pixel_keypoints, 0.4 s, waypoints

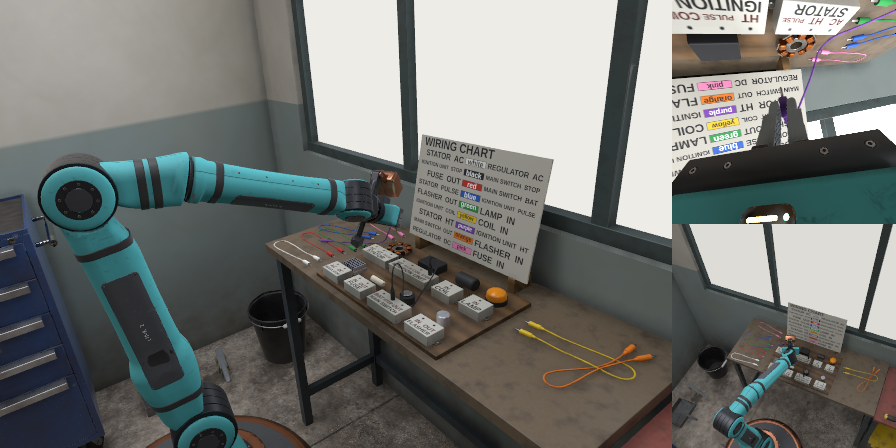R 155 -5 1272, 51 21 83, -82 -15 55, 10. Base. Camera 658, -10 -92 -39

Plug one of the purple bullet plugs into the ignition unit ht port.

R546516508568530509562527505 B500500500
